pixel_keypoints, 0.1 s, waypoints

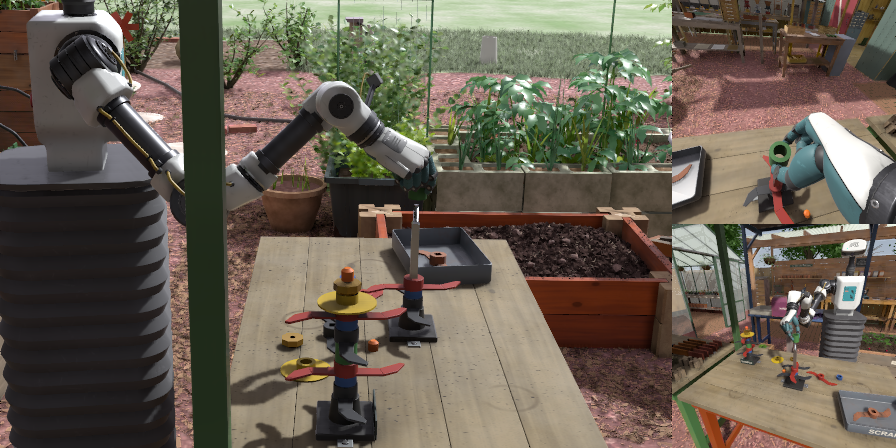R 148 -68 1831, 24 69 68, 87 16 -46, 15, tips 15 27 124, 15 68 125, 6 45 62, -10 43 56, -22 41 51. Base. Camera 788, 1 -95 -31

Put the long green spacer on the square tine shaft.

R567383502574454501584456504t502517496i502483495m500499501r500499500l501499501 B500500500
